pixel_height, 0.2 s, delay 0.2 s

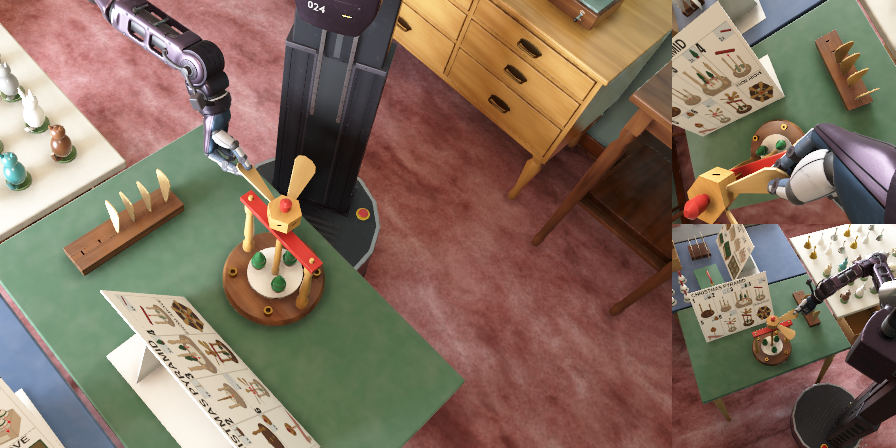R -37 983 678, 77 39 -50, -51 85 -13, 2, tips 13 30 105, 20 43 106, 6 47 106, -9 35 50, -18 34 46. Base. Camera 1284, 12 86 50, 99 -14 0

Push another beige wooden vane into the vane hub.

R238165302500500500518t500493500i500514500m500508500r500499504l500500501 B500500500
